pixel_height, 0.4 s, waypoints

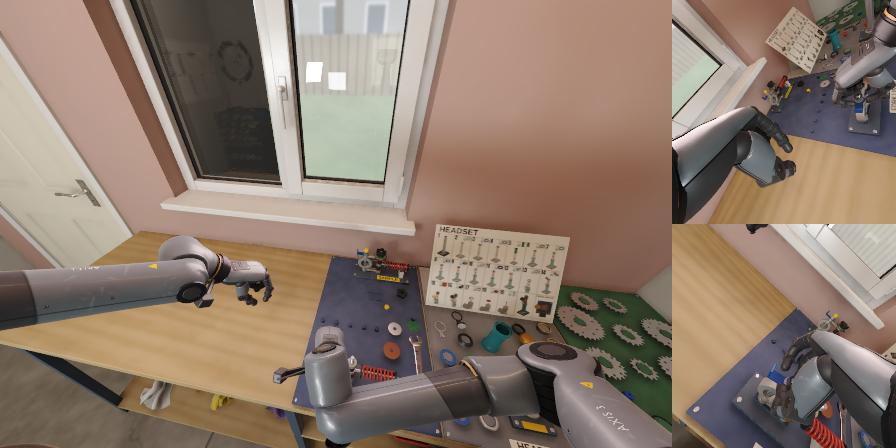R -26 614 270, -1 100 1, 5 -1 100, 10, tips 19 28 108, 26 64 109, 6 44 75, -13 41 66. L -200 499 365, 1 100 0, -78 1 -62, 3, tips 17 -32 123, 25 -60 125, 6 -44 75, -13 -40 66. Base. Camera 729, 0 58 81, 100 0 0

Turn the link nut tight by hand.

R333359115500500500499t499500500i500500500m500500499r500500500 L259297232500500500499t500500500i500500500m500500500r500500500 B500500501
